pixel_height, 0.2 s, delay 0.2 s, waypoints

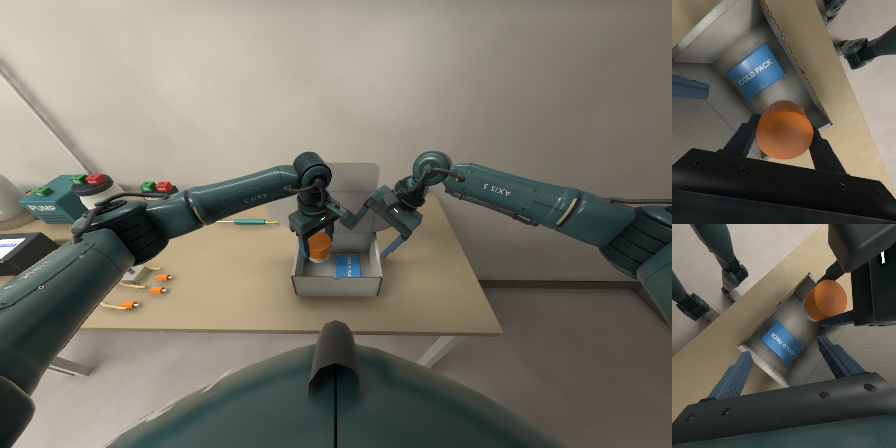R 79 404 356, -50 86 -10, -75 -37 55, 90. L -46 436 365, 0 100 0, -73 -1 -68, 64. Base. Head 0 45. Camera 588, 0 70 71, 100 0 0

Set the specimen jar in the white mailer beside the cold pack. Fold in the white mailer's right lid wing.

R377232206488523522500 L319244150500498500491 B500500500 E500500
